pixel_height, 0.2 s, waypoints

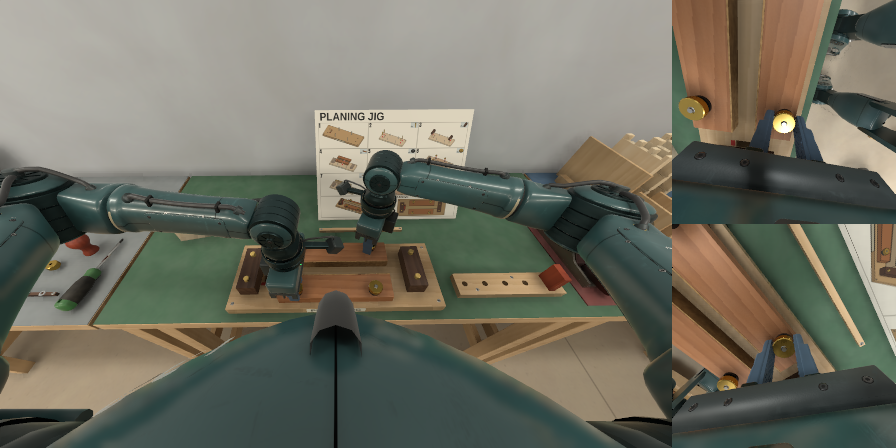R 83 445 326, 0 100 -1, 41 1 91, 27. L -85 444 211, 0 100 0, -5 0 -100, 28. Base. Head 0 49. Camera 509, 0 75 66, 100 0 0

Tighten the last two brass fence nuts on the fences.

R369243065500558499473 L295286066500558500472 B500500500
